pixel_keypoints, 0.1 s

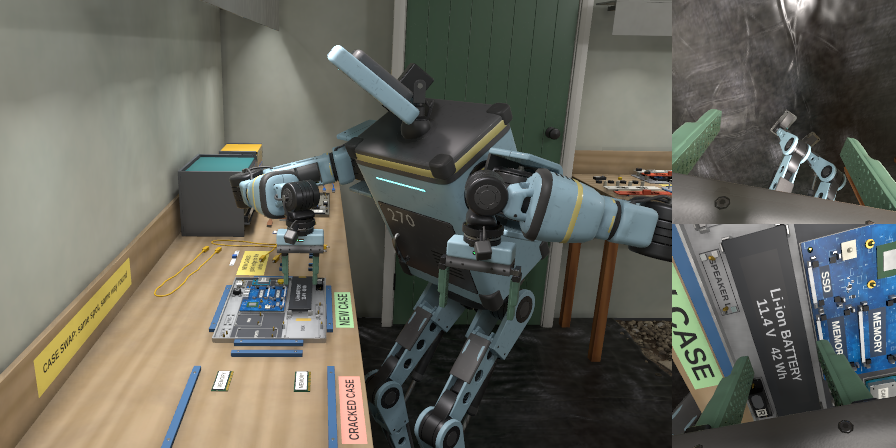R -86 134 1456, -1 96 28, -100 -1 -3, 59. L 252 147 1072, -1 96 28, -90 -13 41, 110. Base. Camera 591, 1 -96 -28

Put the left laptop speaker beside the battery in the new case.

R459496518475566516443565519 L644525500
